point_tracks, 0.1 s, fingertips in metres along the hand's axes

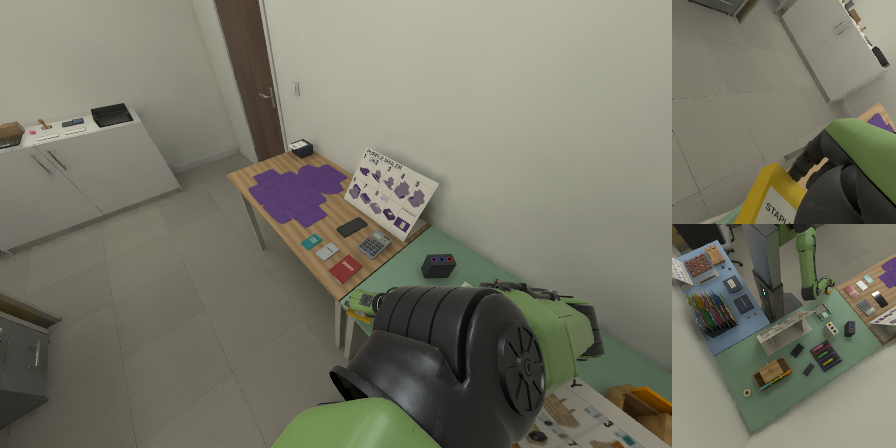R 84 289 758, 10 50 86, -91 -30 28, 55, tips 15 -1 124, 15 93 125, 6 45 63, -10 43 56. Base. Head -49 46. Camera 818, 0 -70 -72
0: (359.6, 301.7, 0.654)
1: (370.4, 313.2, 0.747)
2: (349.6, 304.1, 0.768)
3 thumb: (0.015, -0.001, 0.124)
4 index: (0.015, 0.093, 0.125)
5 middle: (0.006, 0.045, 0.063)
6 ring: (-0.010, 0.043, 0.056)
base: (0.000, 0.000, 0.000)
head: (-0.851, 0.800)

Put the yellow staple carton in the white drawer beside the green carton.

0: (359.8, 301.8, 0.654)
1: (368.4, 312.3, 0.749)
2: (351.8, 305.0, 0.766)
3 thumb: (0.015, 0.013, 0.125)
4 index: (0.015, 0.079, 0.126)
base: (0.000, 0.000, -0.096)
